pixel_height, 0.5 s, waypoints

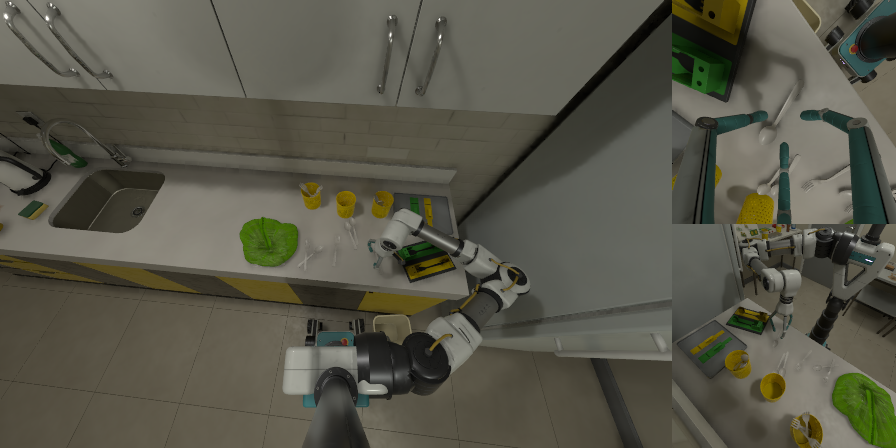R 182 954 360, -2 99 13, -98 0 -20, 57, tips 0 -35 200, 30 18 199, -30 18 200. Base. Camera 1005, 0 88 48, 100 0 0

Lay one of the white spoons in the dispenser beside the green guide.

R376259019500501500468t500516499i486492500m514492499 B500500500
